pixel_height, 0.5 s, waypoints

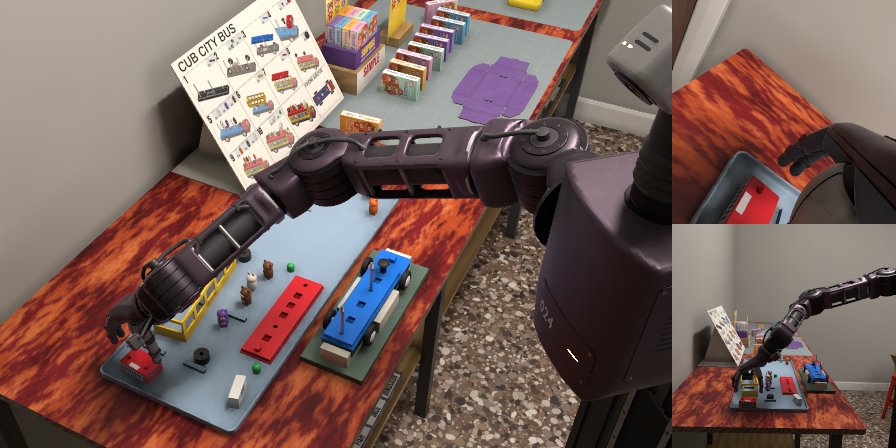R -303 925 772, 0 100 0, -84 0 54, 68, tips 13 -1 105, 20 79 106, 5 80 105, -8 33 55, -18 33 50. Base. Camera 987, 0 66 75, 100 0 0

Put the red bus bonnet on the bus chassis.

R141361021500501500499t500500500i500500500m500500500r500500500l500499499 B500500500
